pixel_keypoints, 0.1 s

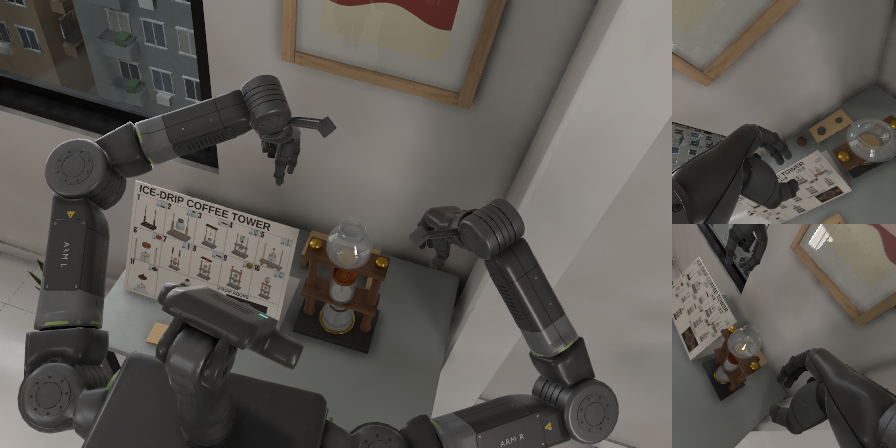R 173 52 1043, -10 64 76, -19 -77 61, 31, tips 15 24 124, 23 70 125, 6 70 125, -10 40 66, -21 39 60. L -104 -101 1124, -14 77 62, -22 59 -78, 28, tips 15 -25 125, 24 -69 125, 7 -68 125, -10 -40 66, -22 -38 59. Base. Camera 2037, 9 -64 -76

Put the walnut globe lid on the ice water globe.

R608476500597559498588523501t500500500i500501501m500500500r500500500l500500500 L451340500442430502448414498t500500500m499500501r500500500l500500500 B500522492
